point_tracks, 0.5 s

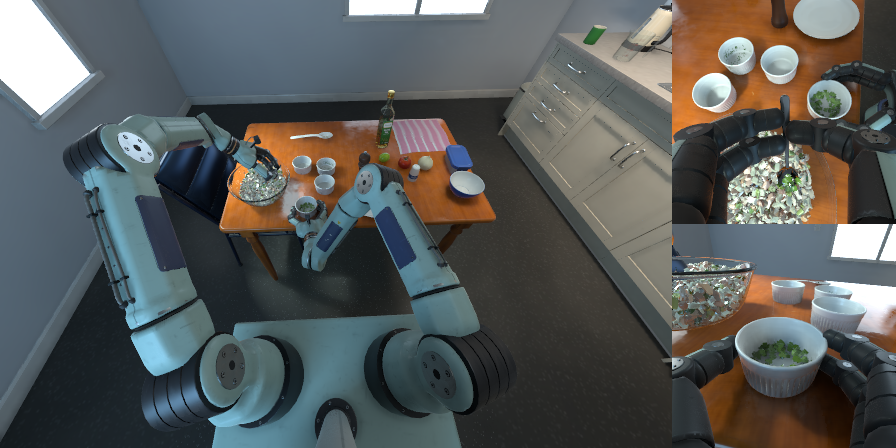R -124 -70 1011, -18 -67 72, 98 -16 11, 85, tips 0 -57 176, 15 51 178, -15 49 178. L -241 -214 930, 59 27 76, 30 80 -52, 0, tips 0 13 158, 15 -9 160, -15 -9 160. Camera 1576, 0 -57 -82
0: (309.3, 225.6, 0.925)
1: (294.4, 208.6, 1.006)
2: (318.4, 205.1, 1.017)
3: (0.000, -0.057, 0.176)
4: (0.015, 0.051, 0.178)
5: (-0.015, 0.049, 0.178)
10: (248.6, 154.9, 0.839)
11: (275.2, 171.4, 0.925)
12: (274.4, 168.0, 0.935)
13: (0.000, 0.013, 0.158)
14: (0.015, -0.009, 0.160)
15: (-0.015, -0.009, 0.160)

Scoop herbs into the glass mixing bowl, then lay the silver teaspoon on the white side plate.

0: (309.3, 225.5, 0.925)
1: (296.1, 208.3, 1.007)
2: (316.8, 205.3, 1.016)
3: (0.000, -0.047, 0.176)
4: (0.015, 0.044, 0.177)
5: (-0.015, 0.042, 0.177)
10: (228.0, 169.4, 0.873)
11: (261.6, 169.9, 0.908)
12: (261.0, 166.6, 0.919)
13: (0.000, 0.009, 0.156)
14: (0.015, -0.006, 0.158)
15: (-0.015, -0.007, 0.159)
